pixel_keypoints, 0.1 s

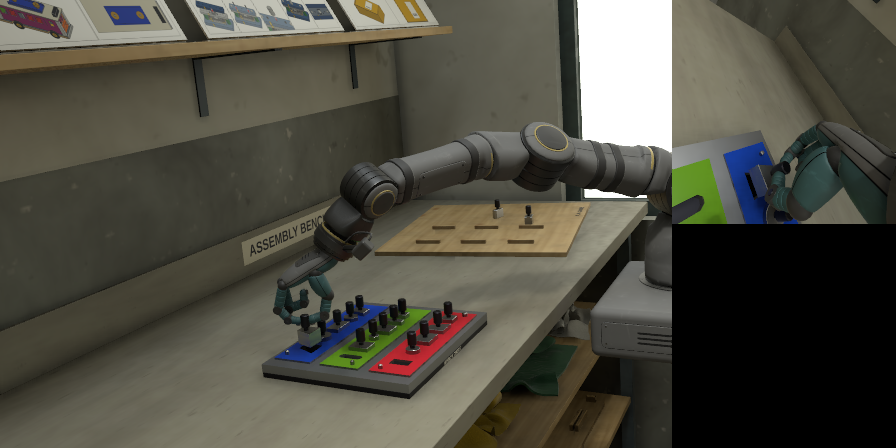R -46 146 1140, 8 97 21, -99 6 8, 3, tips 14 27 90, 15 48 91, 6 37 53. Base. Camera 433, -10 -97 -21

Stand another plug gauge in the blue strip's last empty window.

R461531499474651500462652500t500506498i501494497m500500500 B500500500
